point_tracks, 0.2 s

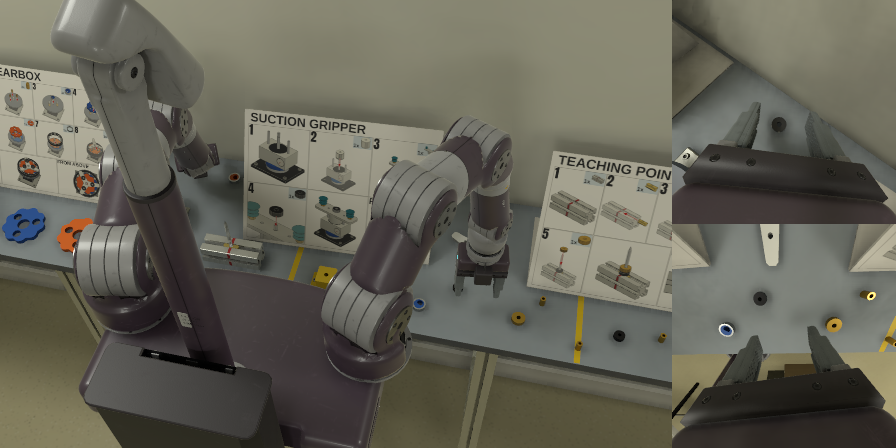R 283 129 1573, 4 62 79, 100 4 -8, 64. L -328 -159 1862, -16 -10 98, 97 -20 14, 64. Base. Camera 1417, -5 -61 -79
0: (483.0, 252.1, 1.479)
1: (455.1, 286.3, 1.576)
2: (497.6, 288.3, 1.570)
10: (195.8, 156.8, 1.744)
11: (214.2, 152.6, 1.868)
12: (178.9, 159.3, 1.857)
base: (0.000, 0.000, 0.000)

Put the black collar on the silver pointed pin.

0: (511.4, 261.2, 1.477)
1: (482.2, 293.5, 1.577)
2: (525.0, 298.5, 1.566)
10: (196.3, 159.2, 1.753)
11: (214.2, 154.5, 1.877)
12: (179.4, 162.3, 1.865)
